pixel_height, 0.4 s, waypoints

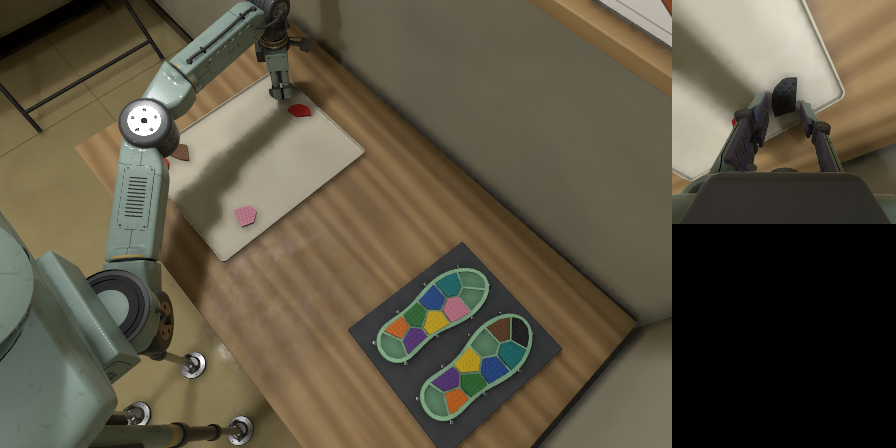R -142 921 801, 0 100 0, -12 0 99, 41. Base. Camera 962, 0 91 40, 100 0 0

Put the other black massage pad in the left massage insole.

R281087028 B500500500
